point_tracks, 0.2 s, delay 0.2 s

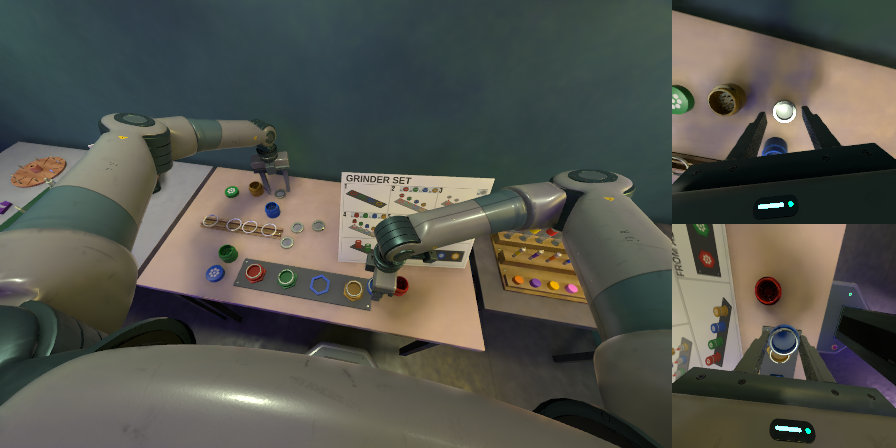R 116 176 636, 1 58 82, -20 80 -56, 54. L -237 -142 926, 0 57 82, 98 -16 11, 66. Base. Head 10 55. Camera 1517, 0 -57 -82
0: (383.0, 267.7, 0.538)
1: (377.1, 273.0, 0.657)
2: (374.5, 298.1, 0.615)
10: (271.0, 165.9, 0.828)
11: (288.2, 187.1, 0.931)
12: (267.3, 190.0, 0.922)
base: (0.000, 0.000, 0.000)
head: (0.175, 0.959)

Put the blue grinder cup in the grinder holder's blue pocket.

0: (337.5, 262.3, 0.560)
1: (340.3, 269.6, 0.676)
2: (333.7, 290.5, 0.640)
10: (270.9, 166.0, 0.828)
11: (288.1, 187.1, 0.931)
12: (267.2, 190.0, 0.922)
